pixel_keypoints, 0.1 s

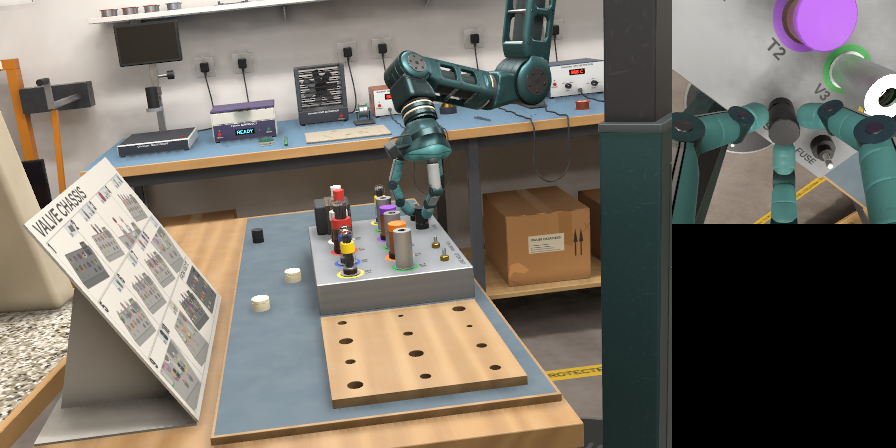R 153 -30 1394, 1 96 28, -34 -26 90, 26, tips 0 -22 152, 18 10 152, -19 11 152. Base. Camera 452, -10 -96 -26

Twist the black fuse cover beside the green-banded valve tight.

R585375500591477505576470495t500503501i496497500m503498501 B500500500
